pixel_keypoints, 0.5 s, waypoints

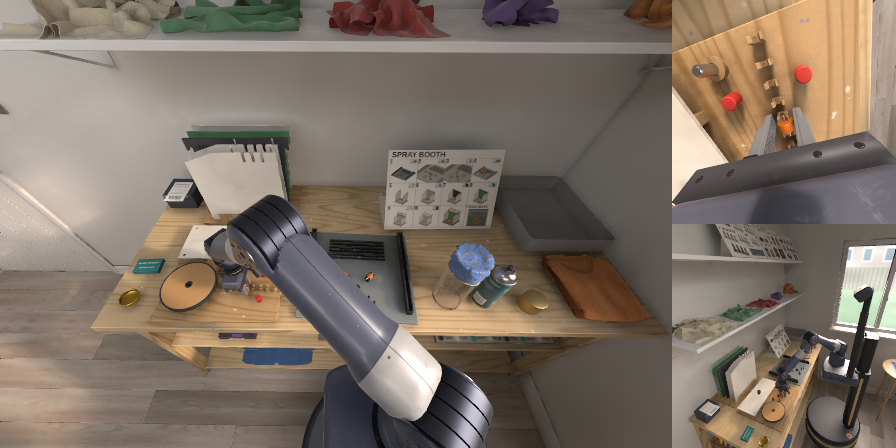R -291 202 832, 0 66 75, -2 75 -66, 27. Base. Head 0 49. Camera 785, 0 -66 -75

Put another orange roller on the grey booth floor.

R397558487410583482407596495 B500500501
